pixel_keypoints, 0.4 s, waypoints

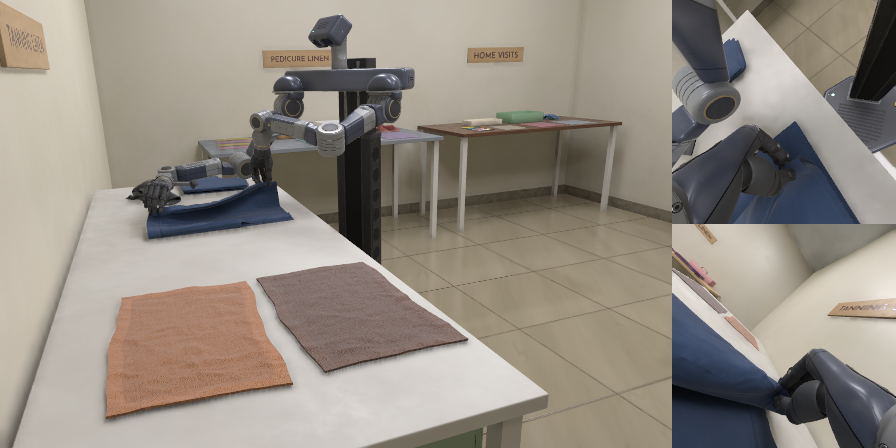R -588 -45 1737, 0 88 -48, 18 -47 -86, 0, tips 15 37 125, 22 53 126, 3 50 127, -13 48 122, -27 49 109. L -252 -151 1953, 18 98 -10, 34 -16 -93, 0, tips 18 -40 125, 22 -55 126, 9 -54 126, -13 -47 122, -28 -49 109. Base. Camera 1301, -3 -96 -28

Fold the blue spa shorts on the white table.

R329436502324484502323479502t506543475i497474487m503484491r500499500l500500500 L427399506433444506431445506t503458475i497526487m496515492r500501500 B500501500
